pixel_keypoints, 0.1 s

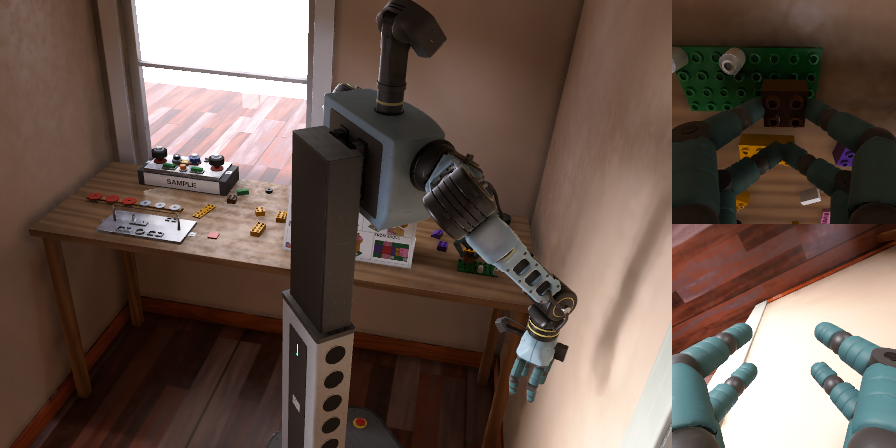R 393 326 1272, -5 86 50, 58 -39 72, 46, tips 18 -31 131, 19 31 131, -19 31 131, -19 -31 131. L 426 86 1982, -2 78 62, -98 -14 15, 24, tips 19 20 130, 19 -20 131, -19 -5 125, -19 4 125. Base. Camera 1904, 5 -86 -50

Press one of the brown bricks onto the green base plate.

R702668500683750498695721502i500500500m500500500r500501500 L636499502626541502635543503t500471487i500544466m500526481r500475482 B500500500
